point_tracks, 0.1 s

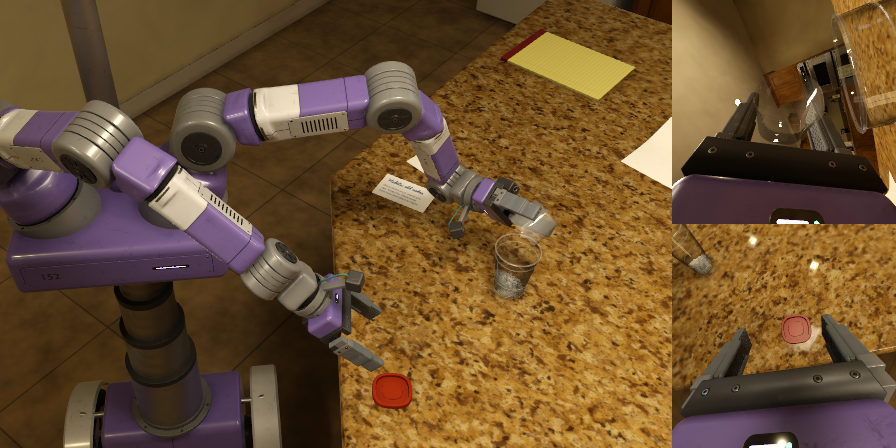R 58 183 1220, 69 52 50, -1 70 -72, 94. L 368 -7 1358, 64 35 -68, 55 41 73, 64. Camera 1111, 2 -72 -70
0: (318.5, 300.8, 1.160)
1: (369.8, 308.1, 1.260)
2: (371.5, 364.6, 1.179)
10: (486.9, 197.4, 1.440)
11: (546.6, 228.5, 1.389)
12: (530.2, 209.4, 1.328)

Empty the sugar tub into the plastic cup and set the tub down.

0: (318.5, 300.8, 1.160)
1: (369.7, 308.1, 1.260)
2: (371.5, 364.6, 1.179)
10: (486.7, 197.4, 1.440)
11: (545.5, 227.4, 1.385)
12: (531.0, 210.5, 1.331)
